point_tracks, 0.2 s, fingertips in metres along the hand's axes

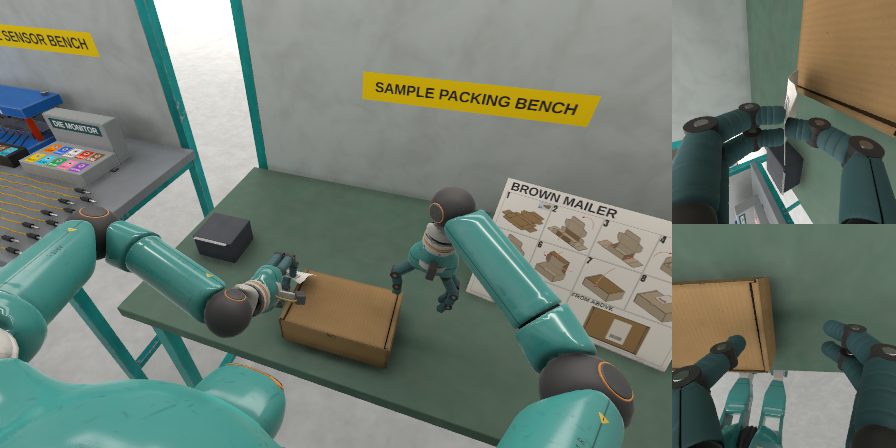R 173 147 755, -7 74 67, 95 26 -19, 76, tips 0 -47 146, 12 46 147, -12 46 147. L -100 108 789, 28 -13 95, -15 97 17, 0, tips 0 8 128, 12 -6 129, -12 -5 129. Base. Camera 752, -1 -76 -65
0: (433.6, 254.5, 0.674)
1: (396.2, 287.3, 0.764)
2: (442.1, 301.2, 0.746)
3 thumb: (0.000, -0.047, 0.146)
4 index: (0.012, 0.046, 0.147)
5 middle: (-0.012, 0.046, 0.147)
10: (262.4, 290.0, 0.675)
11: (287.9, 277.7, 0.791)
12: (289.1, 268.9, 0.788)
13 thumb: (0.000, 0.008, 0.128)
14 index: (0.012, -0.006, 0.129)
15 middle: (-0.012, -0.005, 0.129)
base: (0.000, 0.000, 0.000)

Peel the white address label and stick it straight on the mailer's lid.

0: (433.7, 254.5, 0.674)
1: (396.1, 287.2, 0.763)
2: (442.2, 301.1, 0.746)
10: (285.4, 299.0, 0.658)
11: (308.0, 285.7, 0.774)
12: (309.3, 276.7, 0.770)
13 thumb: (0.000, 0.004, 0.126)
14 index: (0.012, -0.002, 0.127)
15 middle: (-0.012, 0.001, 0.125)
